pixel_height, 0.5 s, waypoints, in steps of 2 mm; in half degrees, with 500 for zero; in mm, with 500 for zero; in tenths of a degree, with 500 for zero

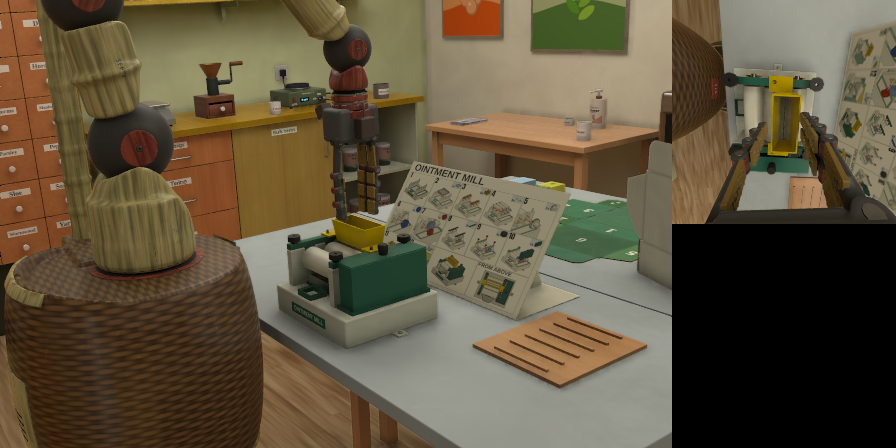R 15 343 1303, 0 100 1, 77 0 63, 50. Base. Camera 1254, -2 28 96, 100 6 0

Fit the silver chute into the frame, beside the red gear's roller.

R335194462500429500466 B500500500
